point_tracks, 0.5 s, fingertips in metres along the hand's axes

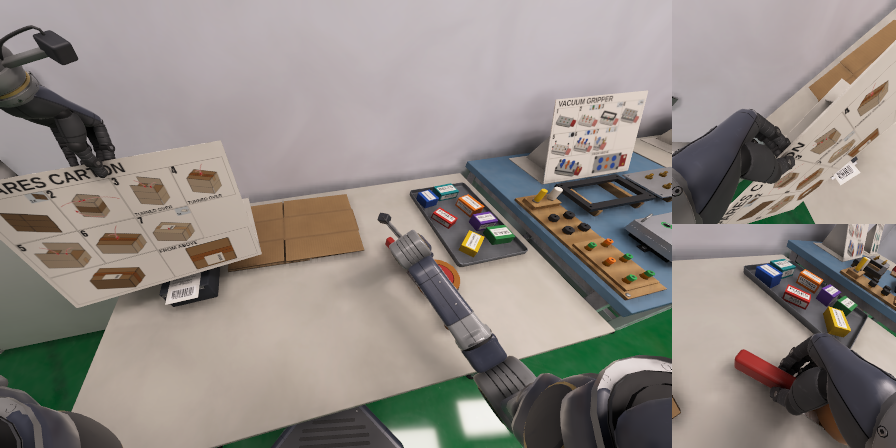R 211 97 747, -16 49 86, 81 -43 40, 16, tips 16 30 124, 20 61 126, 4 61 124, -12 59 122, -27 58 110. L -427 -101 437, 4 85 52, 16 50 -85, 0, tips 16 -40 124, 22 -53 126, 5 -51 124, -13 -48 121, -28 -50 109. Base. Head -3 47. Camera 1405, 0 -68 -73
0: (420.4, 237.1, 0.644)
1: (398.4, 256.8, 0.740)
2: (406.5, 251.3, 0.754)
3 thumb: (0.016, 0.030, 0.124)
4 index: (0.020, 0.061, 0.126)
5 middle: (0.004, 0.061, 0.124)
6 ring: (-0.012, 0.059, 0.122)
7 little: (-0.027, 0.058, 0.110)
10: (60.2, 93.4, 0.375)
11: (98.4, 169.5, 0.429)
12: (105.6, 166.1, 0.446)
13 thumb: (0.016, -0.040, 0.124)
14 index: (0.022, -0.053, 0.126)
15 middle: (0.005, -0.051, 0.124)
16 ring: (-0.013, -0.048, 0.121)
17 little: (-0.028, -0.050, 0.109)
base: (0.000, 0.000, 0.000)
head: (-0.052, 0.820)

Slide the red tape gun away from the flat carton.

0: (431.7, 254.9, 0.605)
1: (407.6, 274.2, 0.698)
2: (411.2, 269.4, 0.709)
3 thumb: (0.019, 0.064, 0.110)
4 index: (0.020, 0.041, 0.119)
5 middle: (0.004, 0.054, 0.122)
6 ring: (-0.012, 0.055, 0.120)
10: (60.1, 92.8, 0.375)
11: (98.1, 169.1, 0.428)
12: (105.5, 165.7, 0.446)
13 thumb: (0.015, -0.067, 0.111)
14 index: (0.019, -0.033, 0.115)
15 middle: (0.004, -0.046, 0.121)
16 ring: (-0.012, -0.044, 0.119)
